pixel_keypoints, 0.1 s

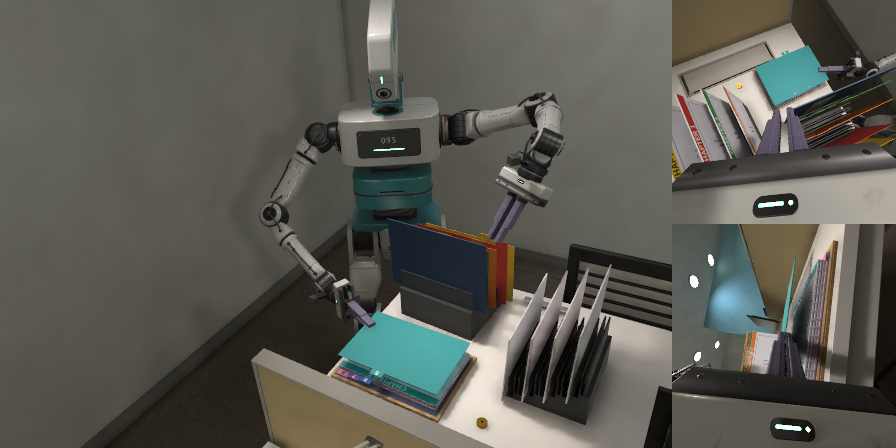R 100 293 1634, 51 38 -77, 10 86 50, 0. L 407 31 1421, -39 87 29, -58 -48 66, 11. Base. Camera 1891, -11 -86 -50

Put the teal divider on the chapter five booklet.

R512621502533647502533655502 L701454507672513501683521501 B500500500
